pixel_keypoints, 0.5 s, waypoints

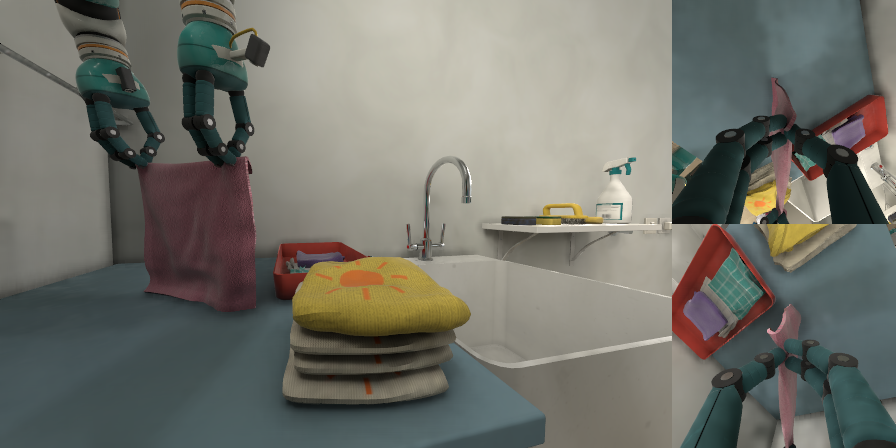R -156 -100 323, 0 95 30, -37 28 -89, 0, tips 0 -7 145, 12 8 145, -12 8 147. L -350 -115 397, 14 96 22, 36 -26 90, 0, tips 0 9 146, 12 -5 146, -12 -3 147. Base. Head -3 3. Camera 156, 0 -100 -5

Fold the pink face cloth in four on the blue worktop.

R339225325367398356352399348t500529481i500482491m500474486 L234276364274404383258404377t500470481i500522488m500526485 B500500500 E501501
